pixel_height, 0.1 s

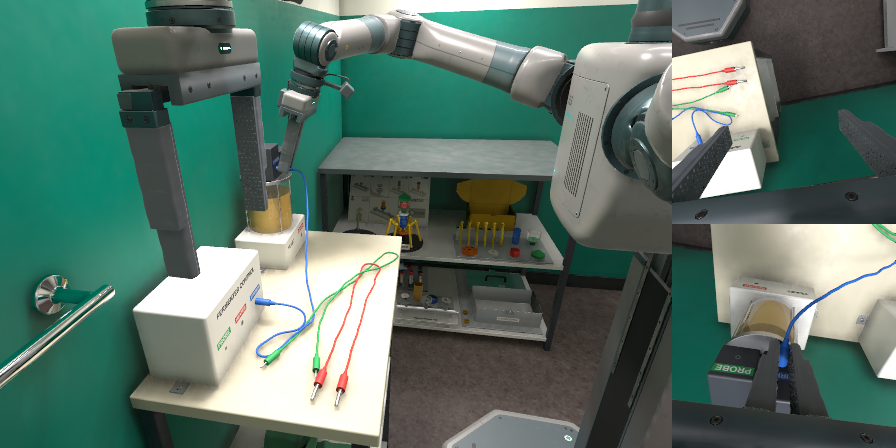R -119 251 875, -31 95 6, -19 0 -98, 12. L -108 155 344, 0 100 0, -24 0 -97, 128. Camera 490, -1 41 91, 100 3 0

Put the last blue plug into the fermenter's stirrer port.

R285165239500500500488 L224224335
